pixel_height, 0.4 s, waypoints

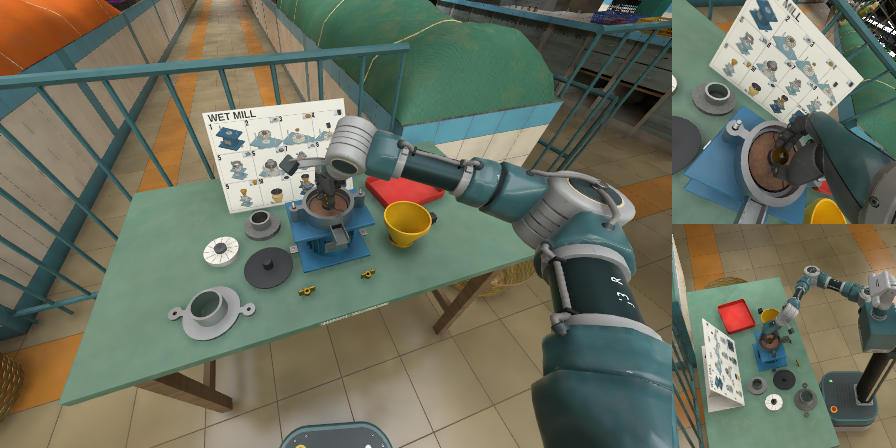R -22 403 451, 0 100 0, -30 0 95, 22, tips 15 27 125, 25 63 126, 7 65 126, -10 41 66, -21 39 59. Base. Head -3 47. Camera 570, 0 74 67, 100 0 0

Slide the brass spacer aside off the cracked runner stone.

R327198166500500500484t501510498i498496498m500494498r500500497l500501497 B500500500 E500500
